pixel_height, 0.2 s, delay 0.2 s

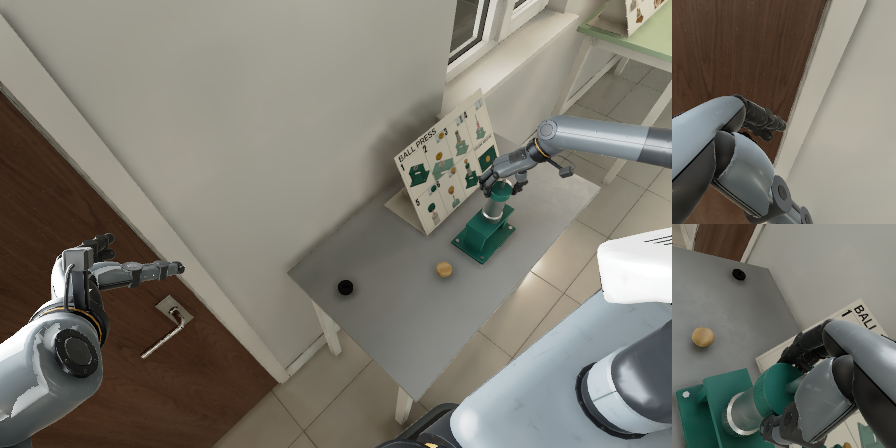R 366 868 686, 1 100 -1, -99 1 12, 51, tips 16 14 123, 27 81 125, 6 82 124, -13 41 62. L -307 420 257, 29 66 69, 94 -5 -35, 96, tips 17 13 122, 29 -106 123, 6 -107 125, -18 -107 121. Camera 1102, -8 82 57, 99 10 0

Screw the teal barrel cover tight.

R501190232500555500485t502519497i499488499m500488498r500501496 L137257682500500500500t500500500i500500500m500500500
